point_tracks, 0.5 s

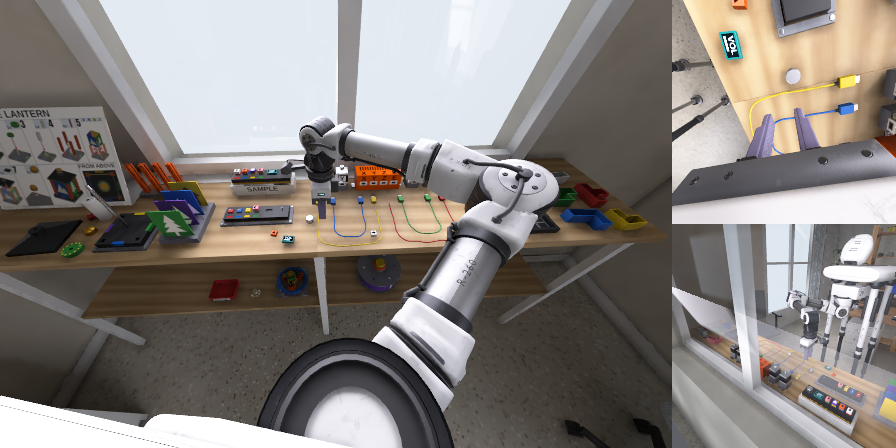R -40 -39 650, -1 68 74, -5 -74 67, 29. Base. Camera 525, 0 -67 -74
0: (319.6, 174.9, 0.561)
1: (321.4, 215.4, 0.633)
2: (321.2, 203.7, 0.666)
base: (0.000, 0.000, 0.000)

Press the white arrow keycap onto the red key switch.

0: (368.5, 185.1, 0.551)
1: (364.7, 225.1, 0.623)
2: (362.4, 212.8, 0.656)
